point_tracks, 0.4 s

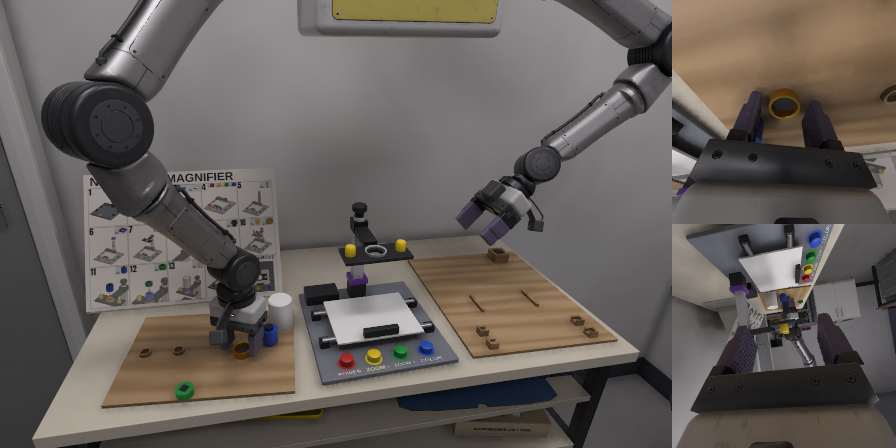R 292 8 856, -68 72 8, 29 37 -88, 76. L -187 236 816, -1 92 40, -96 -13 26, 52. Base. Camera 584, 1 -91 -41
0: (516.7, 184.8, 0.846)
1: (462.3, 218.5, 0.898)
2: (489.4, 236.1, 0.814)
10: (235.5, 290.6, 0.767)
11: (224.7, 338.2, 0.825)
12: (257.1, 345.5, 0.806)
base: (0.000, 0.000, 0.000)

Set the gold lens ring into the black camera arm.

0: (516.7, 184.8, 0.846)
1: (462.3, 218.6, 0.898)
2: (489.4, 236.1, 0.814)
10: (235.8, 294.3, 0.771)
11: (225.0, 341.5, 0.828)
12: (257.3, 348.8, 0.810)
